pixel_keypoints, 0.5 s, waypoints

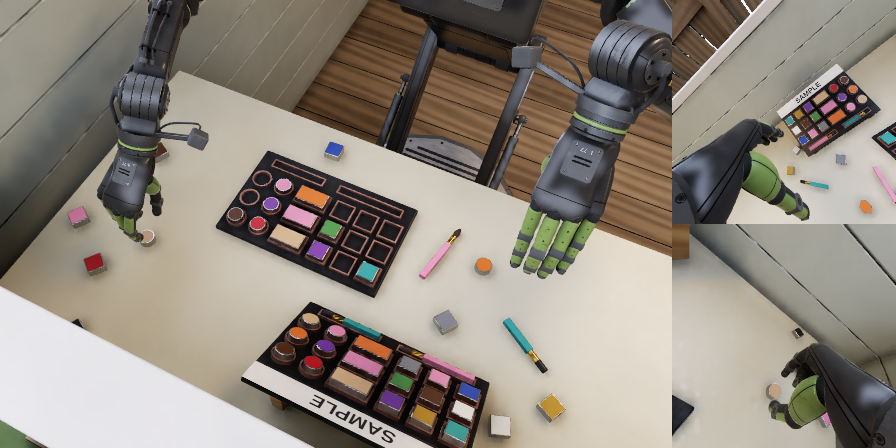R -318 -2 1068, 0 52 85, -42 78 -47, 24, tips 15 20 124, 15 74 125, 6 43 74, -10 40 66, -21 39 59. L 249 0 787, 0 52 85, 45 -76 46, 96, tips 15 12 123, 21 -106 124, 4 -106 125, -13 -107 122, -28 -104 102. Base. Camera 965, 0 -52 -85

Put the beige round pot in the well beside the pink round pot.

R287444510313492508300518510t500500500i500500500m500500500r500500500l500500500 L728413500712447500683554500 B500500500
